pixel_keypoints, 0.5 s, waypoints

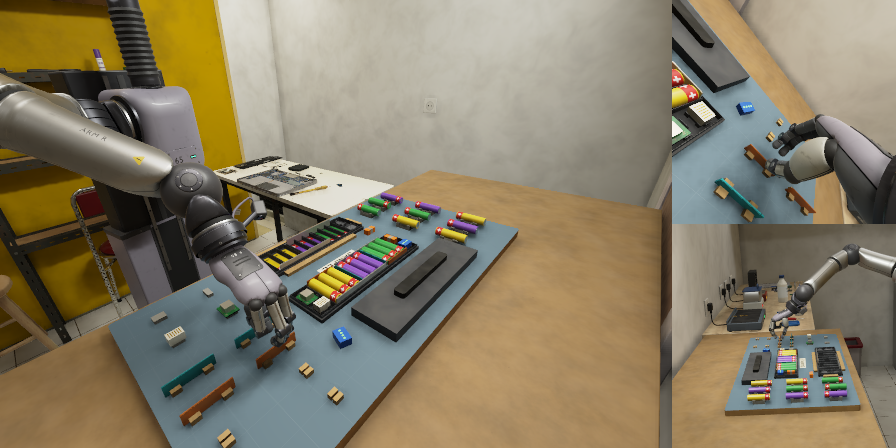R -80 135 390, 11 92 39, 72 19 -67, 14, tips 13 26 104, 20 53 106, 5 52 105, -8 34 55. Base. Camera 350, -4 -90 -44

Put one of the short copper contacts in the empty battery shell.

R420559530433670522446684531t500500500m500499500r500500499 B500500500
